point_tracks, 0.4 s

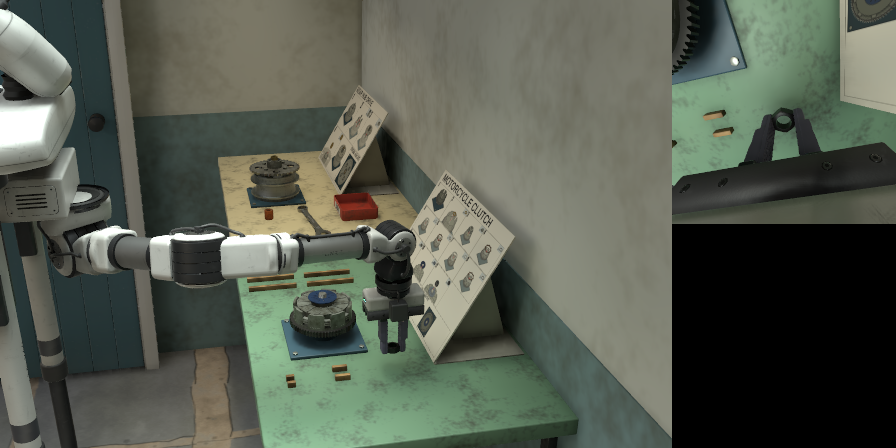R 111 238 1529, 2 92 38, 98 -10 19, 25. Base. Camera 848, -1 -93 -38
0: (392.4, 289.7, 1.483)
1: (380.7, 345.8, 1.525)
2: (402.8, 342.9, 1.533)
base: (0.000, 0.000, 0.000)

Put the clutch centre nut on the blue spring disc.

0: (389.4, 283.4, 1.485)
1: (381.6, 340.2, 1.524)
2: (395.1, 335.9, 1.539)
